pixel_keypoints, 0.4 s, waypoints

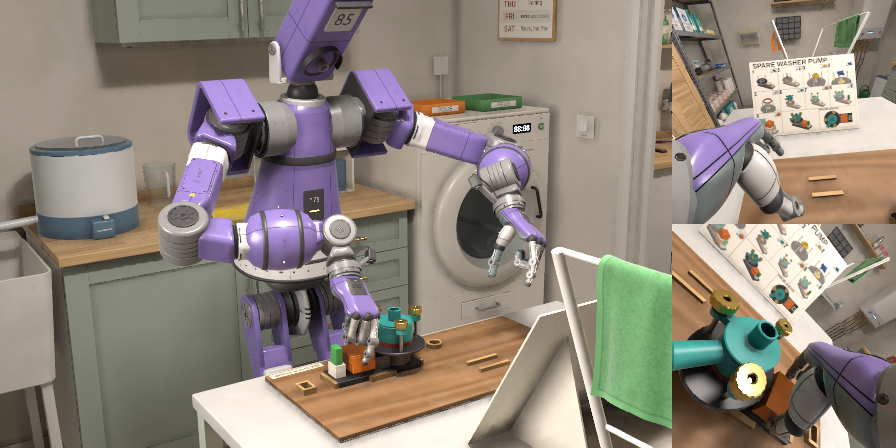R 39 237 1546, -14 98 16, 48 21 -85, 33, tips 15 14 124, 15 79 125, 6 45 63, -10 43 55. L 342 100 1632, -32 94 -10, -69 -16 71, 45, tips 15 -6 125, 15 -88 126, 6 -44 74, -10 -40 66. Base. Camera 665, -3 -97 -24

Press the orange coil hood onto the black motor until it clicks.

R529597501515686496525696505t504547484i506455482m500500500r500500501 L690489500660570499685579501t500500500i500500500m500500500r500500500
